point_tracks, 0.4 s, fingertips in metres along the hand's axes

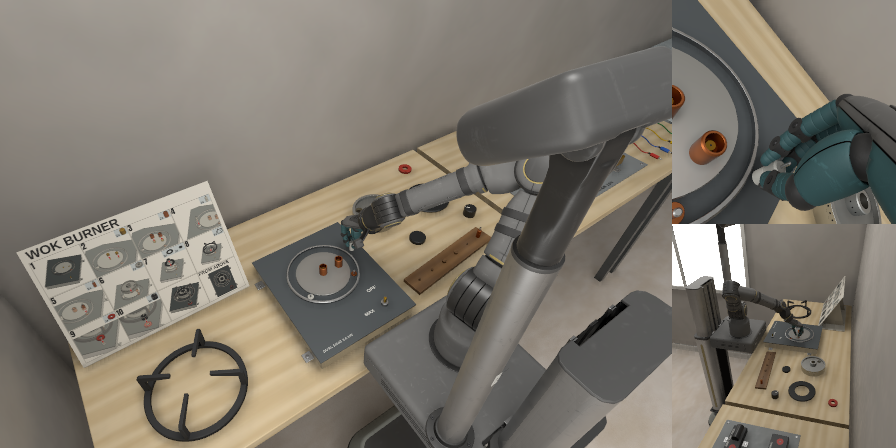R 42 51 1129, 1 71 70, -61 -55 57, 3, tips 13 32 104, 21 47 105, 5 49 105. Base. Camera 938, -1 -71 -71
0: (351.6, 208.9, 1.044)
1: (353.8, 245.1, 1.122)
2: (348.2, 240.1, 1.135)
3 thumb: (0.013, 0.032, 0.104)
4 index: (0.021, 0.047, 0.105)
5 middle: (0.005, 0.049, 0.105)
base: (0.000, 0.000, 0.000)

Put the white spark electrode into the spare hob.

0: (318.5, 237.2, 0.982)
1: (323.6, 272.3, 1.062)
2: (317.0, 268.8, 1.070)
3 thumb: (0.016, 0.046, 0.098)
4 index: (0.018, 0.038, 0.102)
5 middle: (0.005, 0.043, 0.102)
